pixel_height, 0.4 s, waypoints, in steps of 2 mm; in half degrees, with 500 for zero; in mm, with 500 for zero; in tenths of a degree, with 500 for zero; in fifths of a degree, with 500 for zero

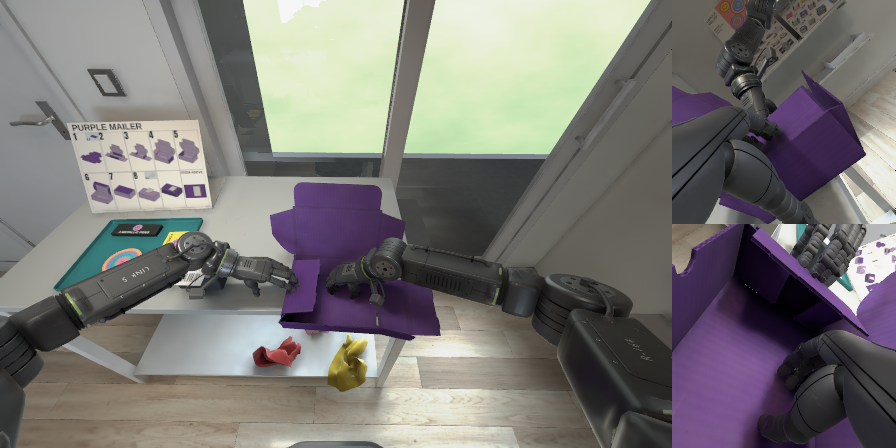R 19 602 344, 0 100 0, -95 0 32, 38, tips 13 14 104, 17 69 106, 4 61 105, -10 66 102, -24 68 92. L -150 551 322, 35 94 -1, -94 35 3, 81, tips 13 10 103, 18 -91 103, 3 -99 103, -10 -90 102, -23 -88 86. Base. Head 0 45. Camera 1417, 0 71 71, 100 0 0

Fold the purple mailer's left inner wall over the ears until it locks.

R343296401499500498509t498491500i500496500m500504500r500500500 L279294424500500503494t500500500i500504502m500518504r500500500l500500500 B500500501 E500500
